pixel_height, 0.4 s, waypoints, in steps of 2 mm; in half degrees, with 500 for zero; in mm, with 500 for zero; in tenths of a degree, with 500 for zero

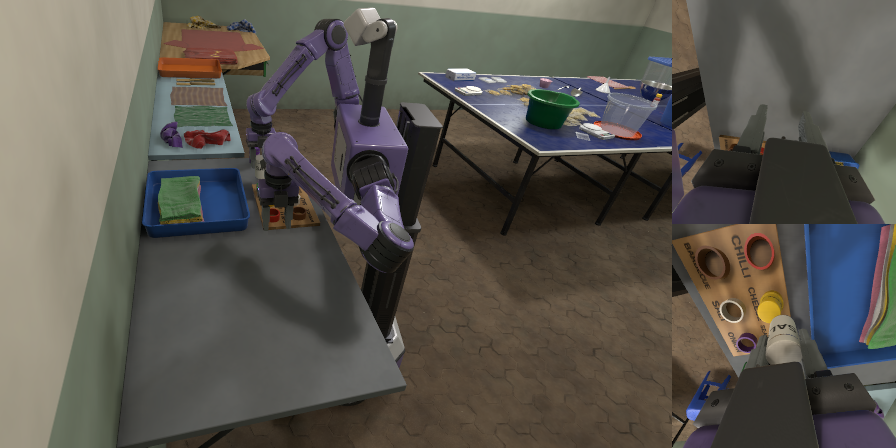R -185 685 1319, 0 100 0, -95 0 -30, 42. L -83 639 904, 0 100 0, -96 0 -29, 47. Base. Camera 1632, 6 57 82, 99 -11 0

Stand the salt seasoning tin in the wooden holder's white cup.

R260162473500500500494 L276222496500500501500 B483500500
